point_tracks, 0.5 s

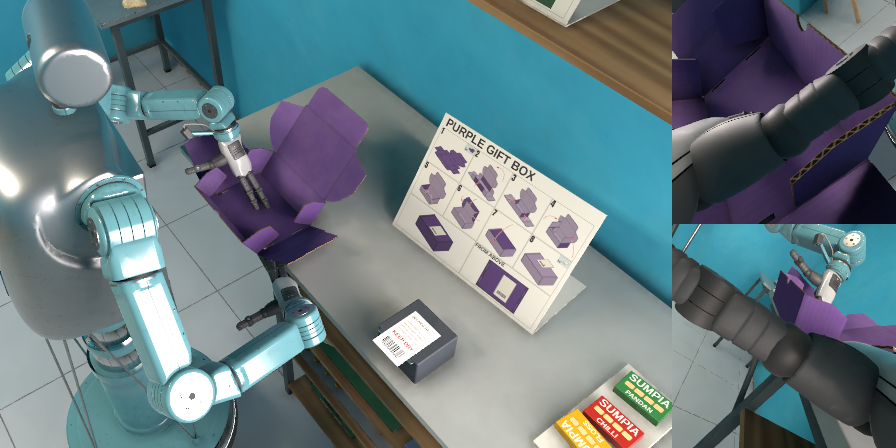R -118 181 1622, -8 37 92, -27 -90 34, 96, tips 122 1 31, 27 143 97, 5 153 103. L -256 -106 1821, -18 47 86, -66 -71 25, 96, tips 122 -1 31, 28 -146 94, 4 -159 94. Base. Camera 2091, -1 -67 -74
0: (283.6, 288.0, 1.511)
1: (289.0, 328.0, 1.602)
2: (276.6, 279.5, 1.642)
3: (0.122, 0.001, 0.031)
4: (0.027, 0.143, 0.097)
5: (0.005, 0.153, 0.103)
10: (236.2, 154.5, 1.717)
11: (219.1, 165.1, 1.835)
12: (247.8, 197.0, 1.806)
13: (0.122, -0.001, 0.031)
14: (0.028, -0.146, 0.094)
15: (0.004, -0.159, 0.094)
base: (0.000, 0.000, 0.000)

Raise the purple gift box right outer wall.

0: (279.8, 249.1, 1.505)
1: (289.8, 298.5, 1.578)
2: (271.2, 255.7, 1.634)
3: (0.122, 0.000, 0.031)
5: (0.003, 0.160, 0.093)
10: (237.8, 159.0, 1.726)
11: (217.8, 165.9, 1.841)
12: (246.0, 199.5, 1.820)
13: (0.122, 0.000, 0.031)
14: (0.027, -0.148, 0.092)
15: (0.003, -0.143, 0.112)
